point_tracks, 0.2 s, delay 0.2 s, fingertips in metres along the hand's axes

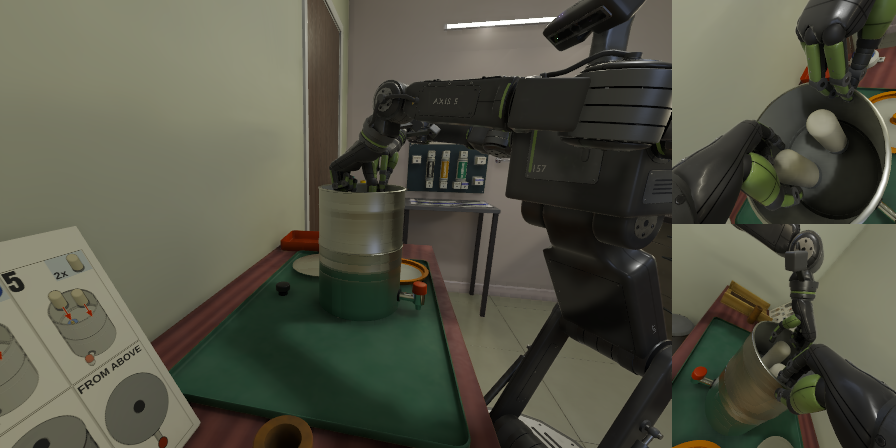R 115 -96 764, -16 99 1, -52 -7 -85, 0, tips 14 41 124, 22 53 126, 5 54 125, -10 43 56, -22 42 51. L 40 -44 654, -1 97 23, 72 16 -67, 40, tips 15 -8 124, 15 -83 126, 7 -44 69, -10 -40 61, -22 -39 55. Base. Camera 359, 1 -97 -23
0: (387.6, 138.5, 0.763)
1: (381.7, 185.9, 0.772)
2: (378.6, 184.5, 0.755)
3 thumb: (0.014, 0.041, 0.124)
4 index: (0.022, 0.053, 0.126)
5 middle: (0.005, 0.054, 0.125)
6 ring: (-0.010, 0.043, 0.056)
7 little: (-0.022, 0.042, 0.051)
10: (354.5, 146.3, 0.627)
11: (364.1, 204.8, 0.634)
12: (343.1, 201.5, 0.675)
13 thumb: (0.015, -0.008, 0.124)
14 index: (0.015, -0.083, 0.126)
15 middle: (0.007, -0.044, 0.069)
16 ring: (-0.010, -0.040, 0.061)
17 little: (-0.022, -0.039, 0.055)
base: (0.000, 0.000, 0.000)

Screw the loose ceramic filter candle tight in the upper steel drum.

0: (387.5, 138.9, 0.763)
1: (381.7, 186.3, 0.773)
2: (378.6, 184.9, 0.756)
3 thumb: (0.017, 0.065, 0.113)
4 index: (0.020, 0.037, 0.118)
5 middle: (0.005, 0.041, 0.118)
6 ring: (-0.011, 0.042, 0.056)
7 little: (-0.021, 0.042, 0.051)
10: (354.3, 146.4, 0.627)
11: (366.5, 203.3, 0.653)
12: (339.8, 202.9, 0.656)
13 thumb: (0.015, -0.010, 0.124)
14 index: (0.015, -0.084, 0.126)
15 middle: (0.007, -0.043, 0.073)
16 ring: (-0.010, -0.040, 0.064)
17 little: (-0.022, -0.040, 0.057)
